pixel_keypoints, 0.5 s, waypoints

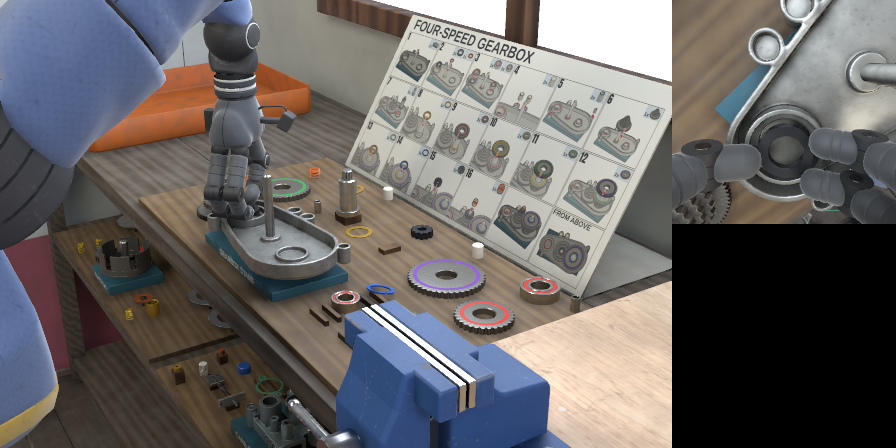R -137 -22 1391, 3 92 40, -28 39 -88, 29, tips 0 -27 158, 15 26 161, -15 22 160. Base. Camera 597, -2 -92 -40

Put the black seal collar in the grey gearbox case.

R403365502415469503401489499t500498500i500503500m500503500 B500500500
